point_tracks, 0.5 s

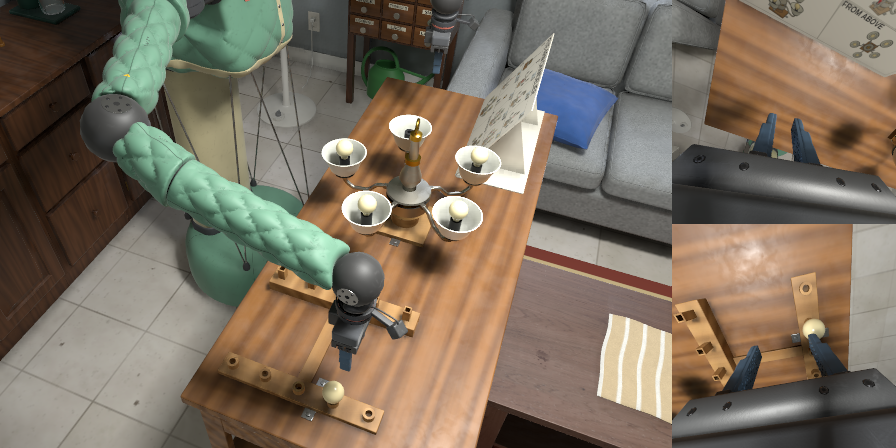R 31 234 1113, -2 69 72, -36 67 -65, 66. L 294 -459 1720, -1 70 72, -20 70 -69, 23. Camera 1101, 1 -70 -72
0: (354.3, 309.7, 1.027)
1: (359.3, 329.1, 1.141)
2: (343.7, 366.0, 1.085)
10: (441.6, 26.9, 1.634)
11: (435.2, 69.2, 1.705)
12: (436.4, 61.7, 1.734)

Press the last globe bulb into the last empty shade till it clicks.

0: (333.8, 343.0, 1.017)
1: (341.1, 359.7, 1.131)
2: (324.0, 398.3, 1.074)
10: (441.6, 26.9, 1.634)
11: (435.1, 69.3, 1.706)
12: (436.4, 61.8, 1.735)
